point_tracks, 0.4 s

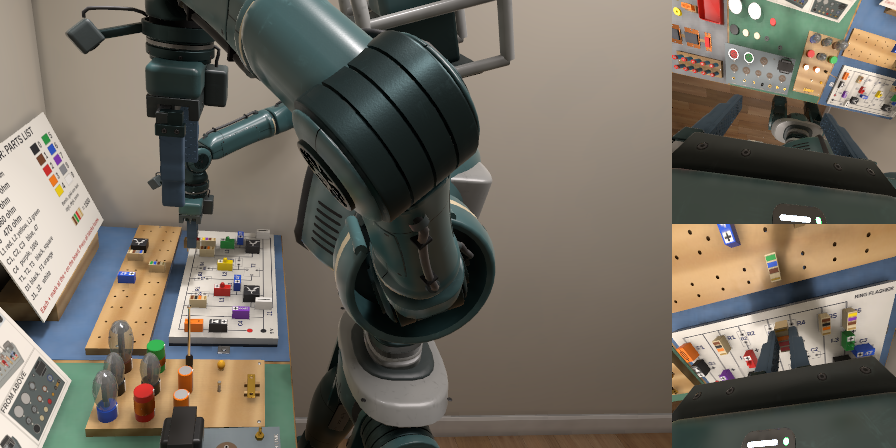R -333 38 1193, -14 88 46, -13 -47 87, 15. L -166 -57 554, -13 88 45, -13 -47 87, 110. Base. Camera 724, 13 -88 -45
0: (191.9, 192.3, 1.138)
1: (190.6, 243.0, 1.178)
2: (192.3, 235.5, 1.208)
10: (179.9, 55.0, 0.499)
11: (188.3, 149.1, 0.611)
12: (171.8, 195.2, 0.497)
base: (0.000, 0.000, 0.000)

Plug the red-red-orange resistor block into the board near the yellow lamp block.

0: (203.0, 215.9, 1.133)
1: (201.7, 264.4, 1.179)
2: (202.6, 259.8, 1.196)
10: (179.8, 55.0, 0.500)
11: (188.2, 149.1, 0.611)
12: (171.6, 195.1, 0.497)
